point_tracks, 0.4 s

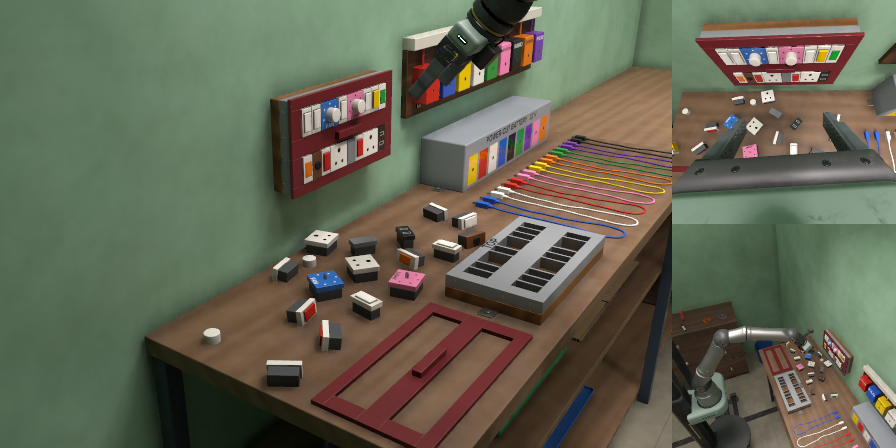R 155 -225 1138, -54 58 62, 52 -34 78, 101. Base. Camera 546, -1 -92 -39
0: (481.6, 26.5, 1.064)
1: (415.1, 89.9, 1.091)
2: (446.9, 75.6, 1.185)
base: (0.000, 0.000, 0.000)

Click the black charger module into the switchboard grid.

0: (468.9, 74.9, 1.133)
1: (419.7, 138.3, 1.159)
2: (428.5, 125.0, 1.227)
